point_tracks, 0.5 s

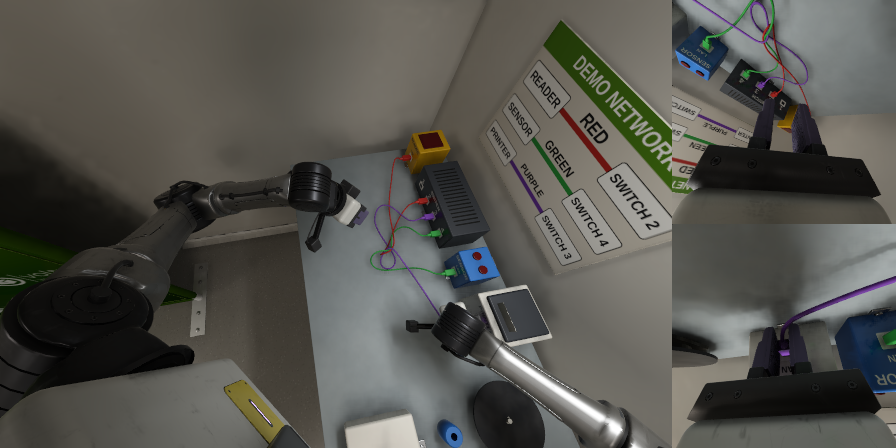R 309 252 619, 45 31 84, -18 -89 42, 15. L 47 -26 586, 54 22 82, -62 -55 56, 25. Base. Head 40 65. Camera 710, 0 -42 -91
0: (457.3, 325.9, 0.518)
1: (461.6, 331.3, 0.612)
2: (456.2, 316.5, 0.626)
10: (326.3, 196.3, 0.488)
11: (348.8, 207.0, 0.598)
12: (361.5, 216.9, 0.573)
base: (0.000, 0.000, 0.000)
head: (0.698, 1.133)

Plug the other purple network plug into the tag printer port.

0: (465.4, 324.5, 0.519)
1: (467.4, 326.9, 0.616)
2: (464.2, 318.4, 0.624)
10: (326.7, 196.2, 0.488)
11: (349.2, 206.9, 0.598)
12: (361.9, 216.8, 0.573)
head: (0.697, 1.133)
